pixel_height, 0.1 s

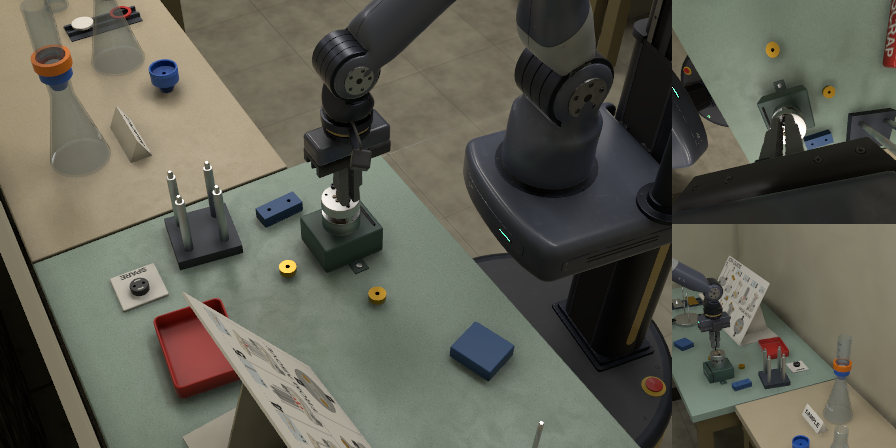R 0 882 917, 0 100 0, -88 0 -48, 7. Base. Camera 1009, -1 72 70, 100 2 0

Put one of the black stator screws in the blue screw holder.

R347187139500500500494 B500500500
